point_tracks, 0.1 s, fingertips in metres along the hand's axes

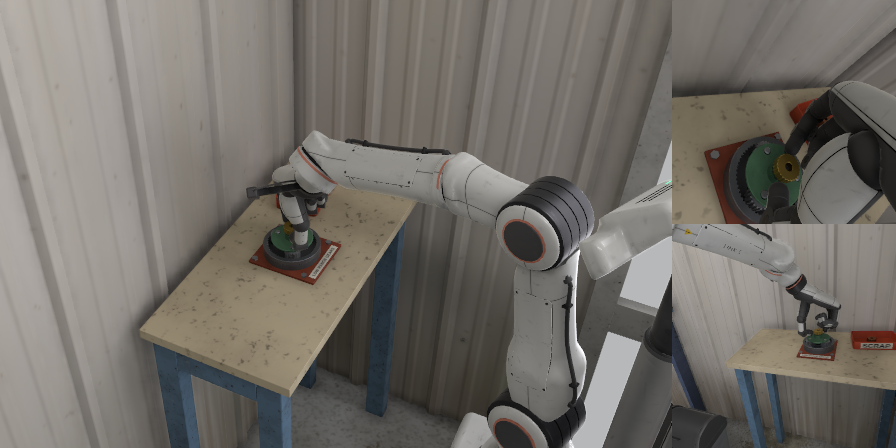R -83 17 1645, -2 77 64, -26 -62 74, 22, tips 24 36 154, 24 97 156, 9 62 102, -14 57 89, -31 57 81. Camera 1880, 2 -76 -65
0: (290.5, 181.8, 1.567)
1: (294.1, 238.8, 1.629)
2: (289.1, 224.8, 1.660)
3 thumb: (0.024, 0.036, 0.154)
4 index: (0.024, 0.097, 0.156)
5 middle: (0.009, 0.062, 0.102)
6 ring: (-0.014, 0.057, 0.089)
7 little: (-0.031, 0.057, 0.081)

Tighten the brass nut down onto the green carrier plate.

0: (291.5, 181.0, 1.568)
1: (296.4, 237.4, 1.631)
2: (287.3, 224.6, 1.659)
5 middle: (0.009, 0.062, 0.105)
6 ring: (-0.014, 0.058, 0.093)
7 little: (-0.030, 0.057, 0.083)
